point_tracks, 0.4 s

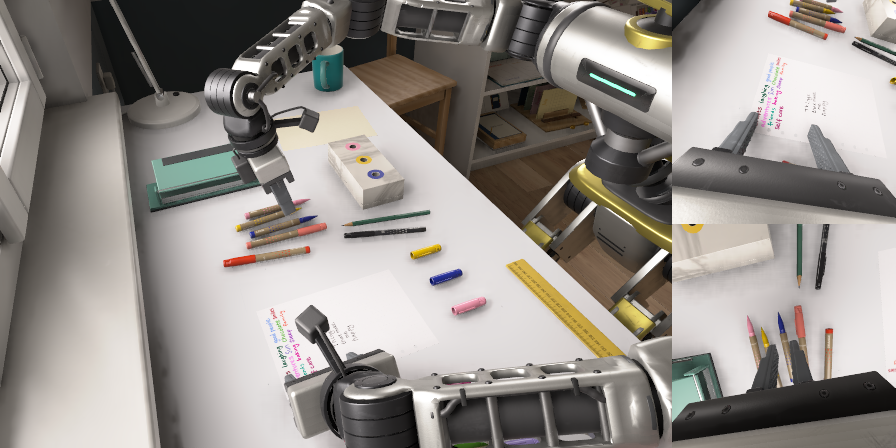R -84 -35 796, 25 67 70, 40 58 -71, 17. L -15 182 592, -25 11 96, 93 -26 27, 70. Base. Camera 536, -3 -76 -64
0: (257.4, 144.1, 0.712)
1: (280.5, 195.3, 0.809)
2: (287.9, 207.9, 0.782)
10: (349.8, 395.3, 0.476)
11: (356.1, 359.7, 0.604)
12: (287.2, 385.1, 0.580)
base: (0.000, 0.000, 0.000)

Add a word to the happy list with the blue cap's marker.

0: (259.9, 159.5, 0.730)
1: (282.2, 207.8, 0.826)
2: (289.6, 220.5, 0.800)
10: (349.9, 396.7, 0.478)
11: (356.4, 361.5, 0.605)
12: (287.7, 386.8, 0.581)
